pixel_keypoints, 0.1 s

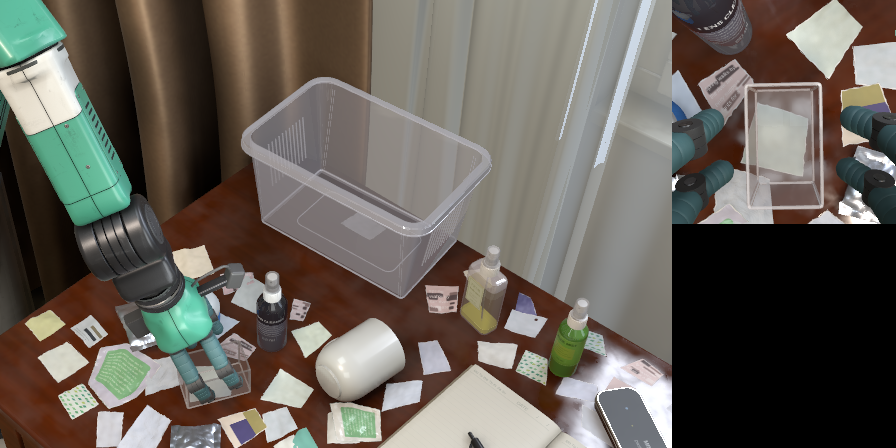R -151 165 1203, 27 60 75, 35 67 -66, 70, tips 18 -44 147, 18 42 147, -18 42 147, -18 -42 147. Camera 1014, 5 -72 -69

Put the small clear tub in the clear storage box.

R337635510368676507385750512t500506499i500493499m500493499r500507499
